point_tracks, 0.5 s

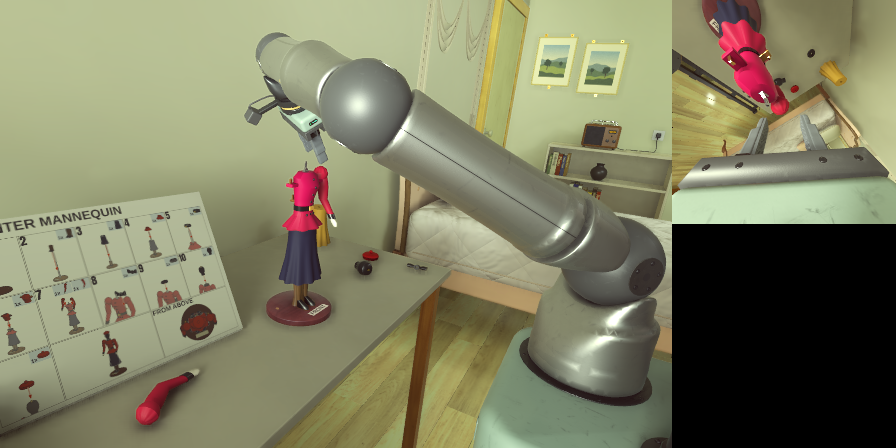R -44 -155 933, 26 62 74, -52 -56 65, 46. Base. Camera 487, 7 -95 -29
0: (296.1, 103.8, 0.844)
1: (322.1, 157.3, 0.912)
2: (307.0, 143.3, 0.955)
base: (0.000, 0.000, 0.000)

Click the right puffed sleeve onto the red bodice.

0: (298.2, 104.5, 0.783)
1: (314.5, 155.1, 0.879)
2: (302.0, 131.0, 0.906)
